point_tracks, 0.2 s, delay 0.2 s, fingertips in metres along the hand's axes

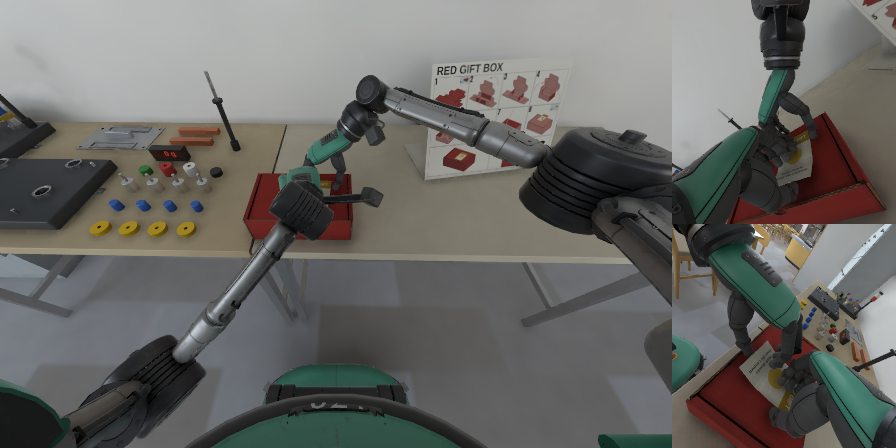R -26 -93 551, 1 66 75, -100 7 -5, 31, tips 15 23 124, 21 69 126, 4 69 125, -12 71 121, -27 73 110. L -54 -51 503, -4 33 94, 16 93 -32, 30, tips 15 -24 124, 21 -69 126, 4 -70 126, -13 -70 122, -28 -71 110. Base. Head 0 45. Camera 1277, 0 -61 -80
0: (321.7, 139.4, 0.461)
1: (334.7, 184.6, 0.553)
2: (313.9, 185.9, 0.550)
3 thumb: (0.015, 0.023, 0.124)
4 index: (0.021, 0.069, 0.126)
5 middle: (0.004, 0.069, 0.125)
6 ring: (-0.012, 0.071, 0.121)
7 little: (-0.027, 0.073, 0.110)
10: (307.1, 170.9, 0.390)
11: (312.5, 210.6, 0.495)
12: (309.6, 190.6, 0.511)
13 thumb: (0.015, -0.024, 0.124)
14 index: (0.021, -0.069, 0.126)
15 middle: (0.004, -0.070, 0.126)
16 ring: (-0.013, -0.070, 0.122)
17 little: (-0.028, -0.071, 0.110)
base: (0.000, 0.000, 0.000)
head: (0.001, 0.785)

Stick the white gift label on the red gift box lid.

0: (321.7, 144.2, 0.472)
1: (336.9, 187.8, 0.562)
2: (313.6, 189.6, 0.560)
4 index: (0.021, 0.075, 0.127)
5 middle: (0.004, 0.077, 0.129)
7 little: (-0.028, 0.073, 0.110)
10: (306.8, 169.8, 0.394)
11: (312.2, 209.4, 0.499)
12: (309.4, 189.7, 0.515)
13 thumb: (0.015, -0.025, 0.124)
16 ring: (-0.013, -0.070, 0.121)
